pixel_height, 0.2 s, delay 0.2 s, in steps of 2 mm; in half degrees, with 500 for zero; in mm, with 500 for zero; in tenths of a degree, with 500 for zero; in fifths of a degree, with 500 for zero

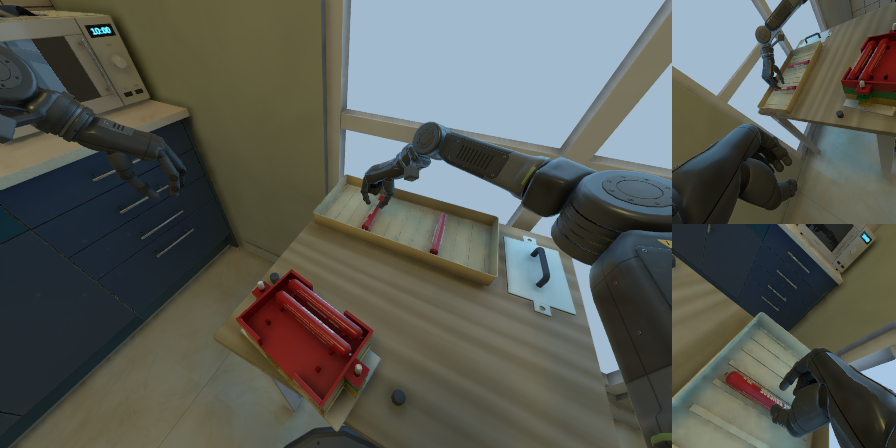R 113 424 519, 0 100 0, -89 0 45, 11, tips 15 29 124, 15 65 125, 7 44 74, -10 40 66, -21 39 60. L -330 280 372, 0 100 -1, -91 0 -42, 18, tips 15 -30 125, 21 -63 126, 4 -63 125, -13 -63 122, -28 -65 109. Base. Head -3 35. Camera 1271, 1 70 71, 100 -1 0

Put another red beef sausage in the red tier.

R374208413500500500499t500500500i500500500m500499500r500500500l499500500 L162190496500500500499t500500500i500500500m500500500r500501500l500500500 B500500500 E500499
